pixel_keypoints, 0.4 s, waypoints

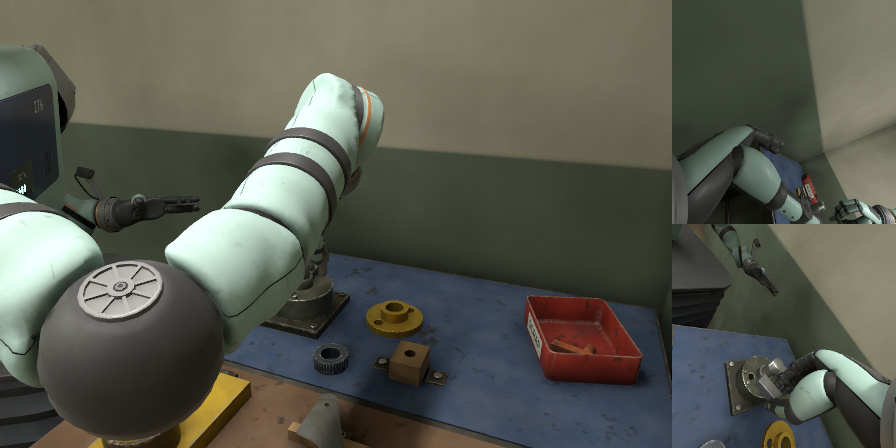R -25 34 640, 2 93 37, -18 -36 91, 9, tips 13 29 104, 19 51 105, 5 50 105. L -290 -38 896, 67 -5 -74, -74 3 -67, 81, tips 13 10 103, 18 -89 104, 3 -90 105. Camera 394, -3 -93 -37

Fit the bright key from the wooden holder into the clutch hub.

R452397521463538529453531511t500516494i499492497m500492496 L305474500304466500359466500t500500500i500500500m500500500
